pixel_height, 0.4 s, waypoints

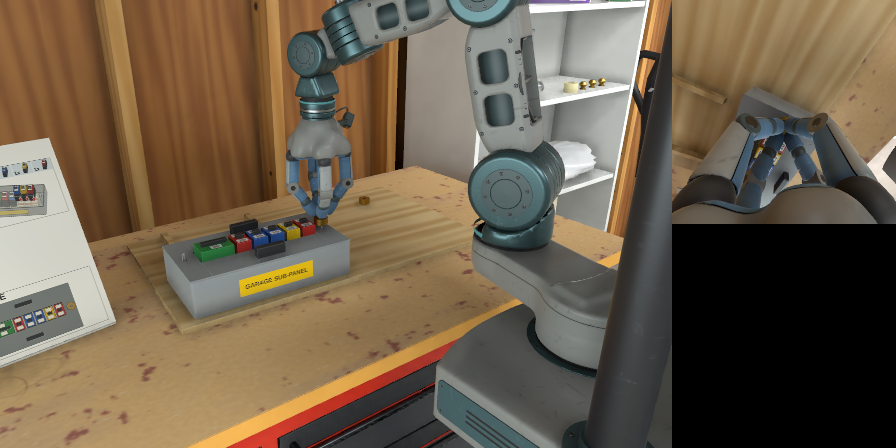R -33 362 940, 0 100 0, 22 0 -98, 6, tips 0 -12 157, 13 0 158, 0 13 158, -13 0 158. Base. Camera 476, -1 39 92, 100 1 0

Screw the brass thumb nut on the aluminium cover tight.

R319209107500507500498t500501500i499500499m500499500r501500499 B500500500
